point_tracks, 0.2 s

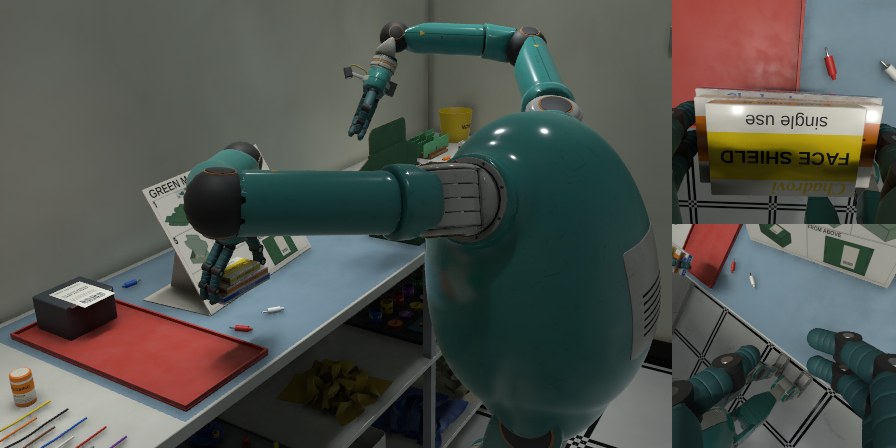R 50 -216 1681, -37 93 -6, -3 5 100, 34, tips 0 -26 145, 12 25 146, -12 25 147. L -187 104 1351, -11 89 44, 56 -31 77, 125, tips 0 75 145, 12 -68 147, -12 -67 146. Base. Camera 709, -4 -94 -34
0: (376.1, 81.0, 1.688)
1: (357.5, 126.7, 1.654)
2: (356.1, 130.9, 1.708)
3: (0.000, -0.026, 0.145)
4: (0.012, 0.025, 0.146)
5: (-0.012, 0.025, 0.147)
10: (236.7, 221.2, 1.298)
11: (258.7, 265.2, 1.407)
12: (206.3, 294.4, 1.295)
13: (0.000, 0.075, 0.145)
14: (0.012, -0.068, 0.147)
15: (-0.012, -0.067, 0.146)
base: (0.000, 0.000, 0.000)

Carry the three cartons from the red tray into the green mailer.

0: (376.3, 81.1, 1.689)
1: (357.7, 126.7, 1.655)
2: (356.2, 131.0, 1.709)
3: (0.000, -0.027, 0.145)
5: (-0.012, 0.025, 0.146)
10: (236.8, 220.8, 1.299)
11: (256.3, 266.3, 1.402)
12: (209.3, 292.4, 1.301)
13: (0.000, 0.065, 0.149)
14: (0.012, -0.061, 0.149)
15: (-0.012, -0.056, 0.148)
base: (-0.001, -0.016, 0.001)
